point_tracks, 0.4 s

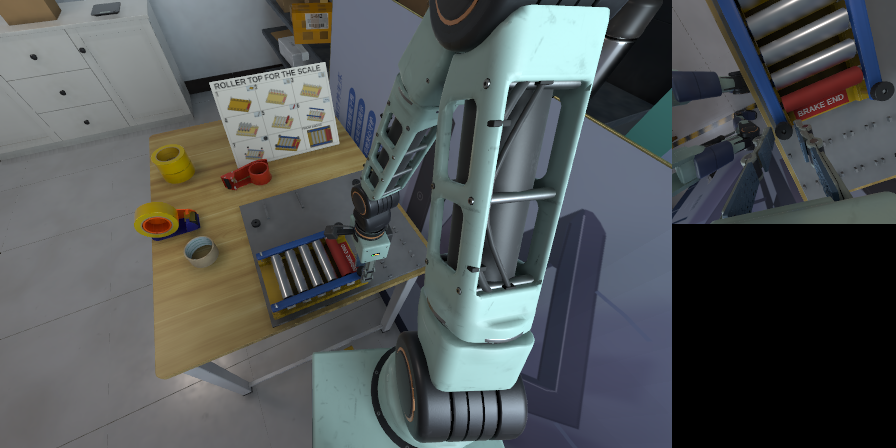R 71 117 726, 0 60 80, -25 -78 58, 37. Camera 735, 0 -60 -80
0: (366.1, 243.1, 0.630)
1: (365.5, 277.3, 0.710)
2: (358.8, 258.5, 0.743)

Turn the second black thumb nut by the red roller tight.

0: (365.5, 243.2, 0.629)
1: (365.0, 269.2, 0.724)
2: (357.8, 266.6, 0.728)
